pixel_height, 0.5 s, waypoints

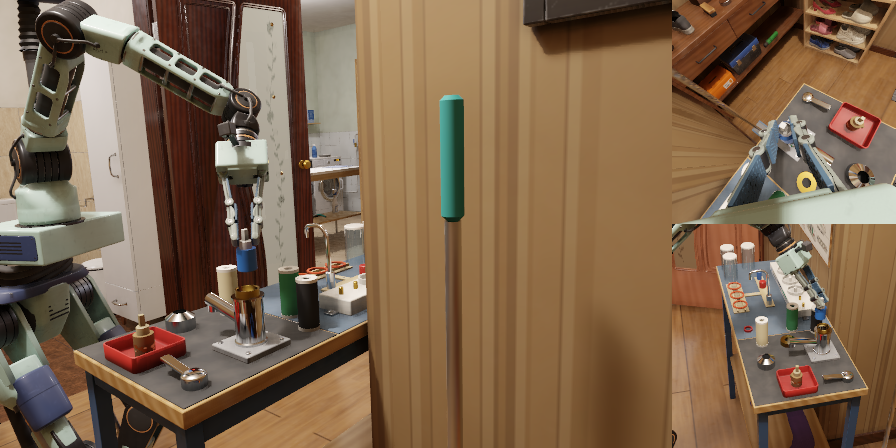R -166 160 883, 8 77 -63, -99 -1 -13, 20. Camera 365, -1 17 99, 100 5 0

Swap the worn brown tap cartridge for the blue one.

R242241190498507499489
